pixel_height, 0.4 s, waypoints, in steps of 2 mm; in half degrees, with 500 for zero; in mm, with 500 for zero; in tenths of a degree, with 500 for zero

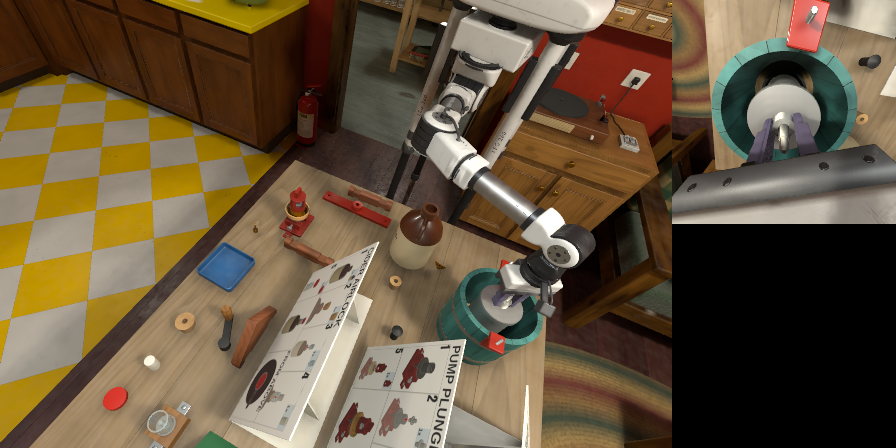R 472 652 339, 0 100 0, -100 0 2, 26. Base. Camera 1613, 9 77 63, 99 -11 0

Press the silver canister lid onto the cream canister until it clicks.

R498305466500500500475 B500500500
